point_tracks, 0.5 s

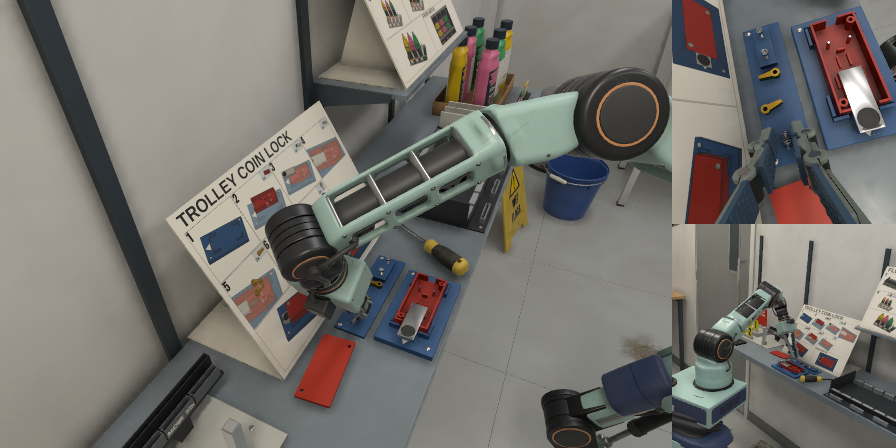R 31 136 756, 25 41 88, 89 26 -37, 18. Camera 615, -3 -79 -61
0: (335.4, 283.8, 0.651)
1: (343.2, 301.3, 0.763)
2: (364.1, 308.7, 0.749)

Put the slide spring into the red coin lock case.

0: (336.3, 290.1, 0.661)
1: (345.1, 306.8, 0.772)
2: (362.9, 313.3, 0.760)
